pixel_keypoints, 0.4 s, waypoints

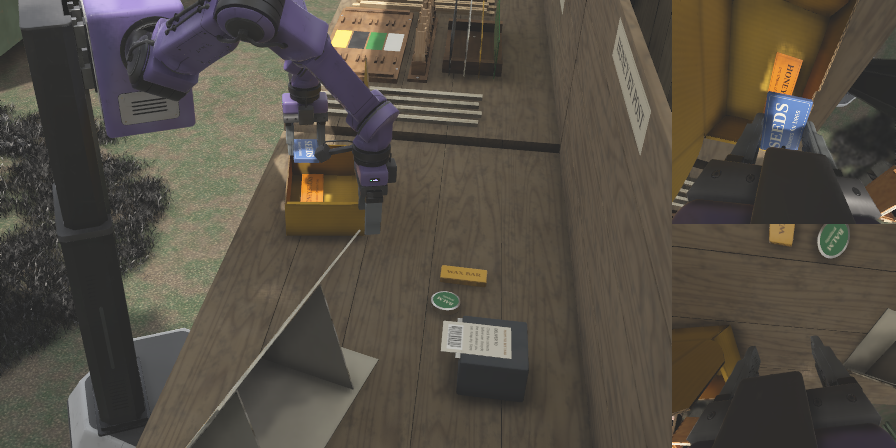R 63 -17 1564, 0 82 57, 11 57 -82, 74. L -67 -169 1825, -1 82 57, -100 5 -8, 55. Base. Camera 1011, 0 -83 -56

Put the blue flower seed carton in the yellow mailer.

R616471461607530463614577461 L473315495458389497490390494 B500500500
